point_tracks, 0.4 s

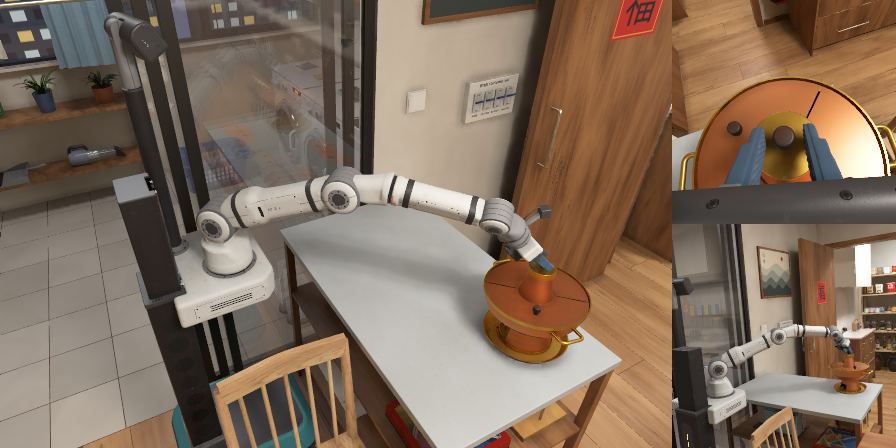R 533 96 1230, 70 51 50, 19 54 -82, 34. Base. Camera 1059, -2 -83 -56
0: (518.2, 237.3, 1.171)
1: (536.6, 253.9, 1.253)
2: (548.0, 266.8, 1.208)
base: (0.000, 0.000, 0.000)

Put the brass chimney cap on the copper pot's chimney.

0: (516.4, 228.4, 1.153)
1: (531.2, 241.5, 1.251)
2: (551.0, 263.3, 1.175)
